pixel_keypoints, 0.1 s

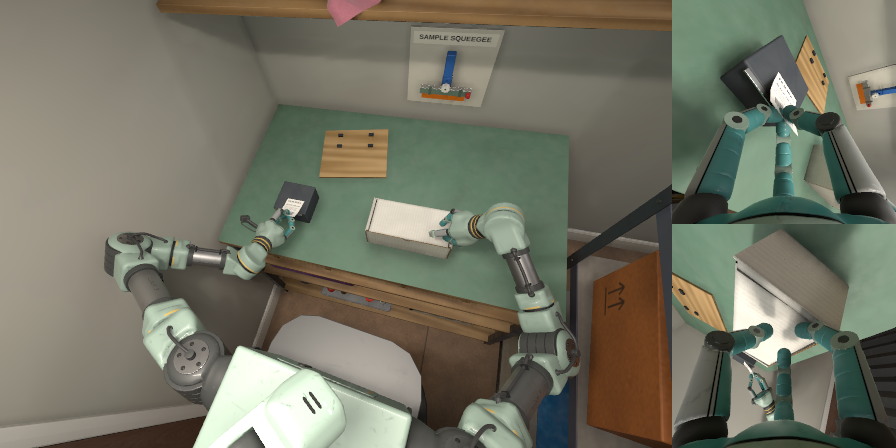R 307 21 965, -28 9 95, -29 94 -17, 30, tips 0 -23 146, 20 11 147, -20 12 146. L -162 -30 1087, 34 -58 74, 1 -79 -61, 0, tips 0 7 146, 6 -5 143, -6 -5 145. Base. Camera 1040, -15 -42 -89

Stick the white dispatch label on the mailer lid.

R631505501606495502602524500t500500500i502502501m500500500 L442515464460475464460487470t500489494i493505495m510506494 B500500500
